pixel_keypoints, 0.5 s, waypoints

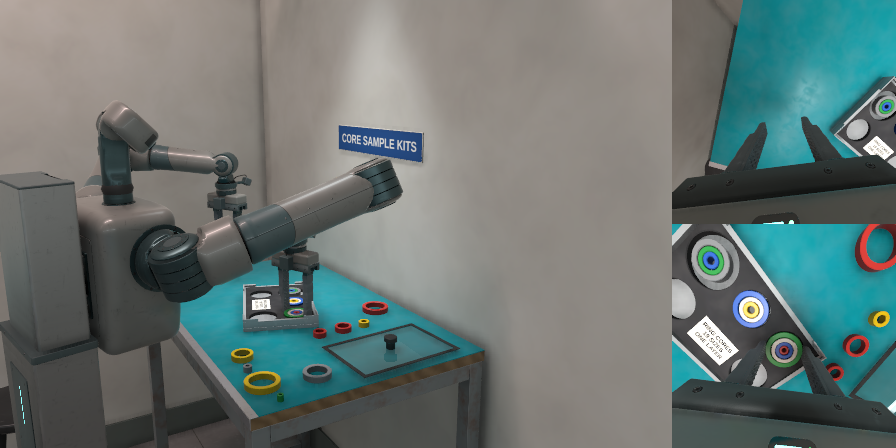R -106 230 1597, 1 97 22, 80 12 -59, 66. L -343 66 1908, 1 97 23, 84 11 -53, 64. Camera 612, -1 -98 -22

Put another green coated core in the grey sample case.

R459562500446621503474632497 L391474500
